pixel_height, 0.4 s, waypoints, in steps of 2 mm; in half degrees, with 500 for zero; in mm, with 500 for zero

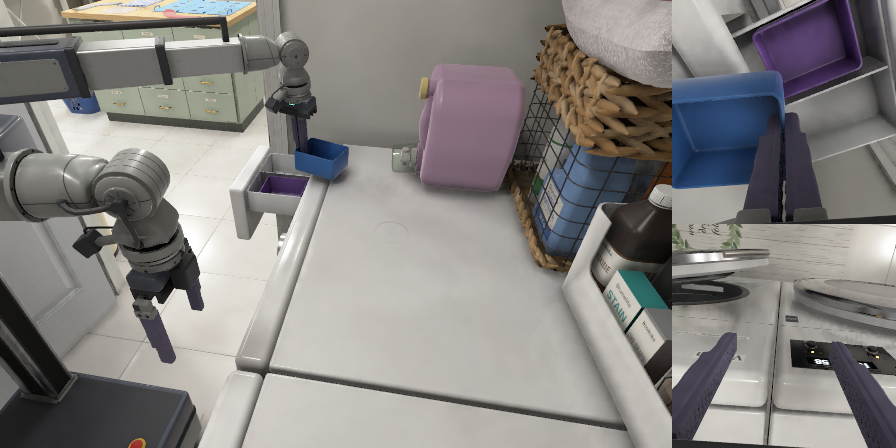R -210 471 361, 0 100 0, 16 0 99, 80. L -78 470 904, 5 99 9, -89 0 46, 2. Camera 1513, 1 62 79, 100 -2 0

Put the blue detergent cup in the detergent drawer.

R181326521 L271132522501465500498
